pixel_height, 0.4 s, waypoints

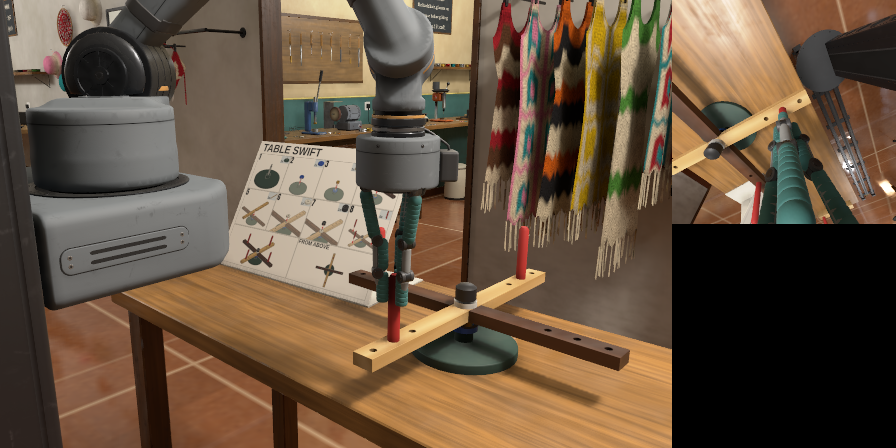R 73 261 700, 0 100 0, -51 0 -86, 14. Base. Camera 400, 0 24 97, 100 1 0

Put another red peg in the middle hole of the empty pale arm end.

R393291139500500500524
